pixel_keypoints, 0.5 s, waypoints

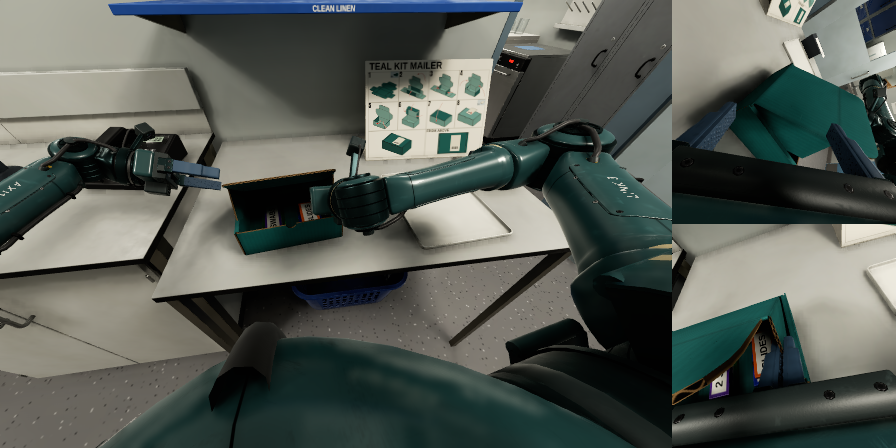R -8 -60 492, -20 -16 97, 98 -10 19, 2. L -264 -96 486, 90 9 43, 44 -4 -90, 110. Base. Head -17 46. Camera 416, 0 -69 -72

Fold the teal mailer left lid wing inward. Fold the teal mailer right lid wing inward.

R509462504493460506499459503 L369425623427422592426446582 B500500500 E501499
